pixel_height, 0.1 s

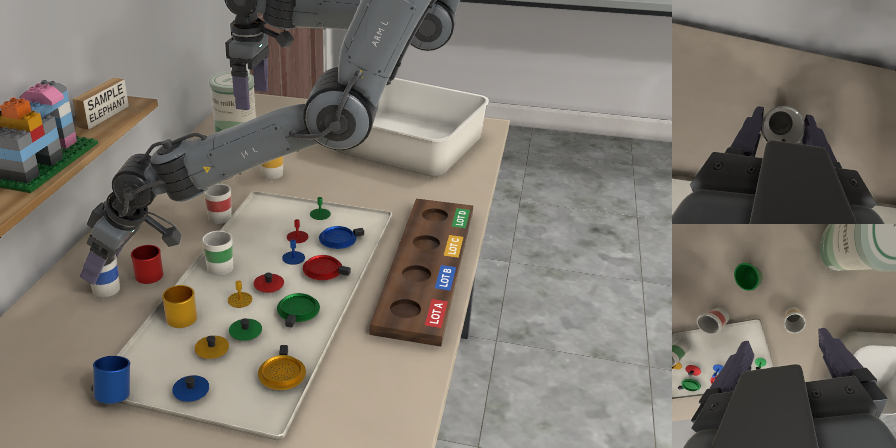R -180 631 1555, 0 100 0, 28 0 96, 94. L -417 776 1136, -48 87 14, 27 0 96, 56. Base. Camera 830, 0 52 85, 100 1 0

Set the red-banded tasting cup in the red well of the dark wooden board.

R251093199 L099264053500500500490
